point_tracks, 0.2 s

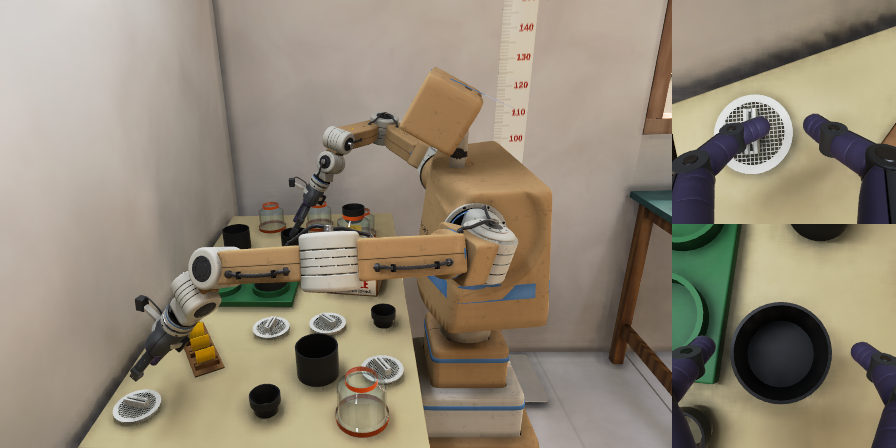R -130 5 1554, -49 80 33, 1 -38 93, 104, tips 0 -61 146, 0 60 147. L -366 277 949, -55 67 50, 36 -35 86, 25, tips 0 23 146, 0 -18 146. Base. Camera 1431, -4 -93 -37
0: (311.9, 193.3, 1.514)
1: (292.1, 232.3, 1.496)
2: (295.5, 217.3, 1.611)
3: (0.000, -0.061, 0.146)
4: (0.000, 0.060, 0.147)
10: (169.4, 331.3, 0.889)
11: (153.9, 359.0, 0.968)
12: (138.0, 373.0, 0.930)
13: (0.000, 0.023, 0.146)
14: (0.000, -0.018, 0.146)
base: (0.000, 0.000, 0.000)

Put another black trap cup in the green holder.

0: (311.9, 193.4, 1.514)
1: (292.1, 232.3, 1.496)
2: (295.4, 217.4, 1.611)
10: (160.4, 349.5, 0.873)
11: (143.7, 375.1, 0.952)
12: (126.1, 392.0, 0.909)
13: (0.000, 0.024, 0.146)
14: (0.000, -0.023, 0.146)
